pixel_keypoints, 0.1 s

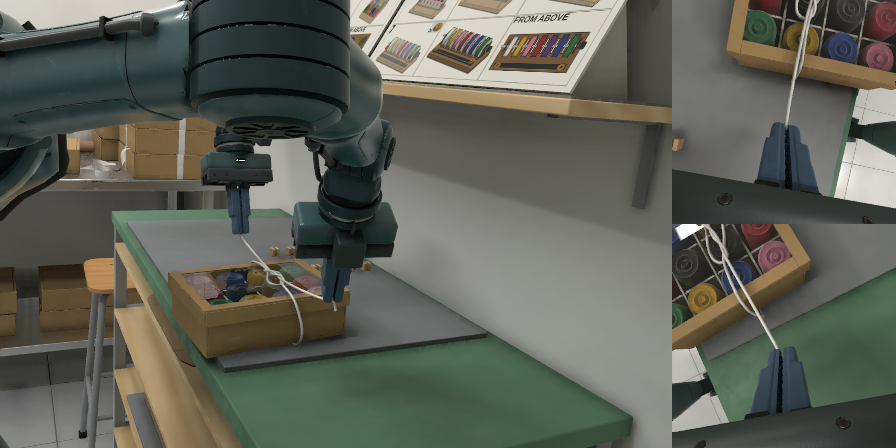R -4 81 771, -13 78 62, 98 0 21, 2. L -159 4 1045, 9 99 -12, -88 2 -47, 2. Base. Camera 369, 9 -97 -22

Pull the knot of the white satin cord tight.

R528484476495609464515607471 L392393505389499509404498512 B500500500
